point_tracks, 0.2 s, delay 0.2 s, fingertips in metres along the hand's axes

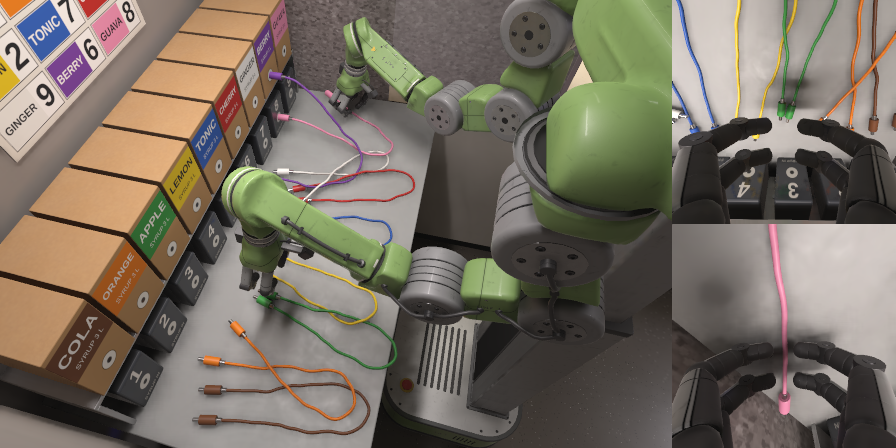R 40 -353 1267, -8 45 89, -74 57 -36, 19, tips 19 -17 131, 18 17 130, -18 17 130, -18 -17 130. L -132 94 818, -6 53 84, -27 80 -53, 24, tips 18 20 131, 18 -20 131, -18 -20 131, -18 20 131. Base. Camera 1721, -4 -56 -83
0: (352.8, 76.8, 1.160)
1: (352.6, 103.8, 1.274)
2: (343.4, 109.8, 1.260)
3 thumb: (0.019, -0.017, 0.131)
4 index: (0.018, 0.017, 0.130)
5 middle: (-0.018, 0.017, 0.130)
6 ring: (-0.018, -0.017, 0.130)
10: (262.4, 240.6, 0.717)
11: (263.7, 281.1, 0.807)
12: (271.9, 261.6, 0.830)
13 thumb: (0.018, 0.020, 0.131)
14 index: (0.018, -0.020, 0.131)
15 middle: (-0.018, -0.020, 0.131)
16 ring: (-0.018, 0.020, 0.131)
base: (0.000, 0.000, 0.000)

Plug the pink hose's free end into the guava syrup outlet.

0: (353.0, 79.6, 1.167)
1: (351.2, 107.0, 1.279)
2: (345.0, 111.1, 1.269)
3 thumb: (0.019, -0.010, 0.131)
4 index: (0.018, 0.011, 0.130)
5 middle: (-0.018, 0.010, 0.130)
6 ring: (-0.018, -0.010, 0.130)
10: (262.6, 240.7, 0.717)
11: (264.0, 281.1, 0.806)
12: (272.1, 261.6, 0.830)
13 thumb: (0.018, 0.021, 0.131)
14 index: (0.018, -0.019, 0.130)
15 middle: (-0.018, -0.019, 0.130)
16 ring: (-0.018, 0.020, 0.130)
